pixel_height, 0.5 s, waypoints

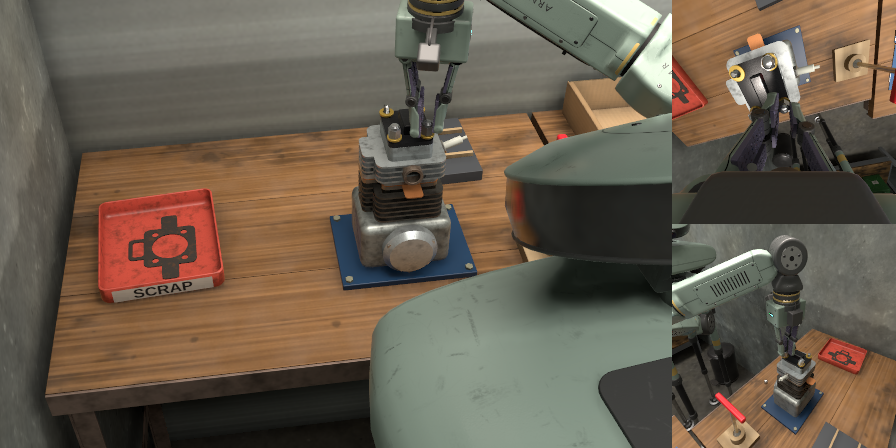R 105 599 876, 0 100 0, 98 0 -18, 13. Base. Camera 846, -1 66 75, 100 2 0

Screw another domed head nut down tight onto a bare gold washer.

R426115247500628500494 B500500500
